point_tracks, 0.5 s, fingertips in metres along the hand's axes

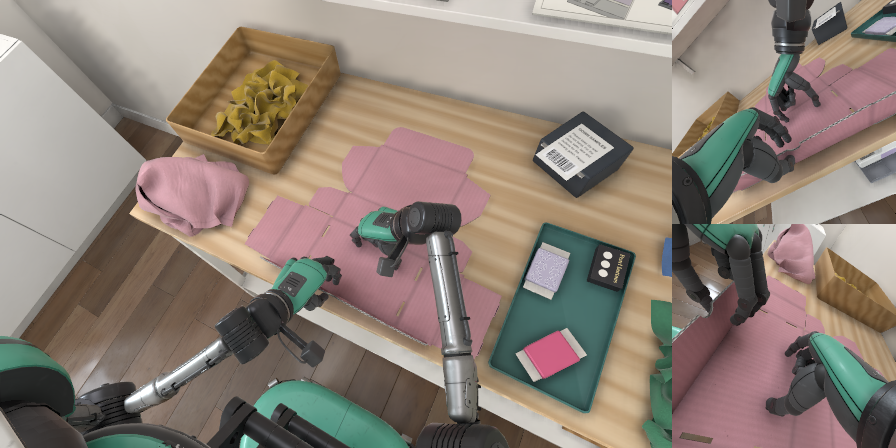R 81 61 817, 11 56 82, -77 -48 42, 49, tips 14 3 124, 15 92 124, 6 43 74, -10 40 66, -21 39 60. L -16 121 760, 32 27 91, -41 90 -13, 19, tips 15 -31 123, 23 -65 124, 6 -65 124, -10 -40 64, -21 -39 57. Base. Camera 776, -19 -44 -88
0: (373.4, 219.6, 0.719)
1: (389.3, 262.0, 0.803)
2: (361.4, 244.5, 0.832)
3 thumb: (0.014, 0.003, 0.124)
4 index: (0.015, 0.092, 0.124)
5 middle: (0.006, 0.043, 0.074)
6 ring: (-0.010, 0.040, 0.066)
7 little: (-0.021, 0.039, 0.060)
10: (301.4, 277.9, 0.651)
11: (322.1, 297.0, 0.757)
12: (330.7, 277.7, 0.762)
13 thumb: (0.015, -0.031, 0.123)
14 index: (0.023, -0.065, 0.124)
15 middle: (0.006, -0.065, 0.124)
16 ring: (-0.010, -0.040, 0.064)
17 little: (-0.021, -0.039, 0.057)
base: (0.000, 0.000, 0.000)

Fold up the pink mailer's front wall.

0: (376.1, 225.4, 0.733)
1: (388.3, 265.4, 0.818)
2: (366.6, 252.0, 0.842)
3 thumb: (0.011, 0.004, 0.124)
4 index: (0.017, 0.083, 0.125)
10: (295.0, 273.9, 0.661)
11: (322.8, 305.0, 0.750)
12: (327.8, 295.5, 0.756)
13 thumb: (0.016, -0.044, 0.120)
14 index: (0.023, -0.058, 0.123)
15 middle: (0.006, -0.058, 0.123)
16 ring: (-0.010, -0.041, 0.061)
17 little: (-0.021, -0.040, 0.055)
